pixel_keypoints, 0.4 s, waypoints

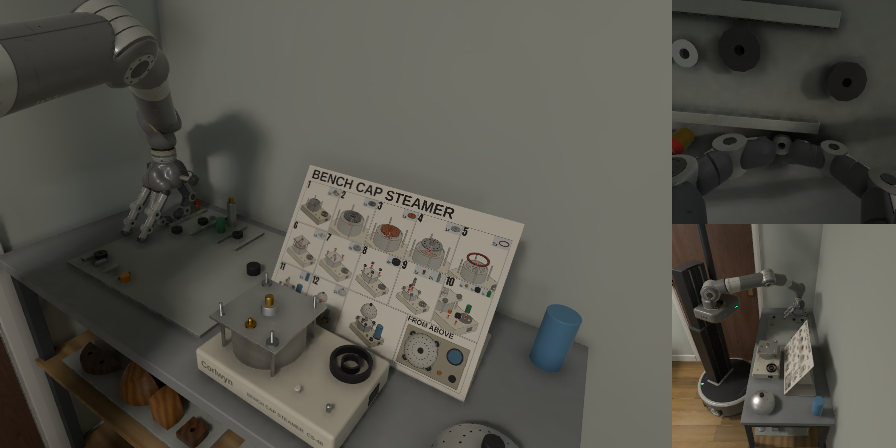R -449 -11 1123, -7 89 46, -47 37 -80, 11, tips 0 -20 157, 30 121 160, 0 14 159, -30 121 160. Base. Camera 1342, 7 -89 -45

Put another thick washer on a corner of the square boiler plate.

R331424493339483490334487497t500503499i500488510m500495498r500487509 B500500500
